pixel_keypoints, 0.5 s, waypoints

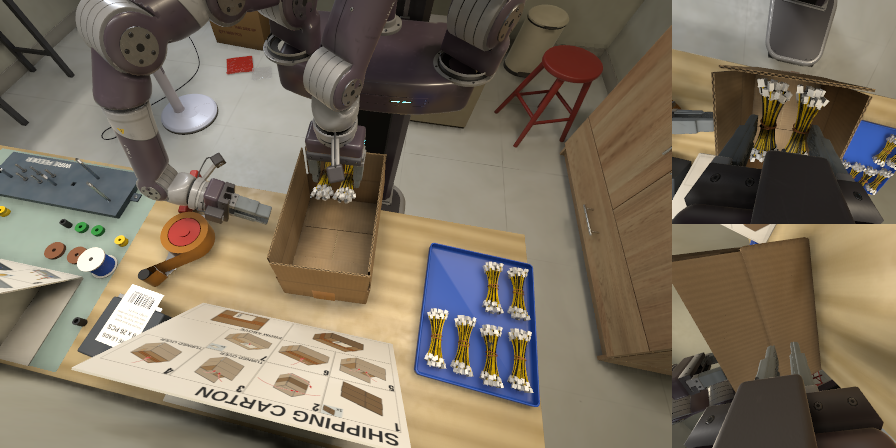R -159 -21 679, 93 30 20, -31 38 87, 20. L 2 -95 609, 2 44 90, 98 15 -10, 71. Base. Camera 680, -1 -48 -88

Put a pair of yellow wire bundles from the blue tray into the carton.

L501430688519478659483470655 B500500500
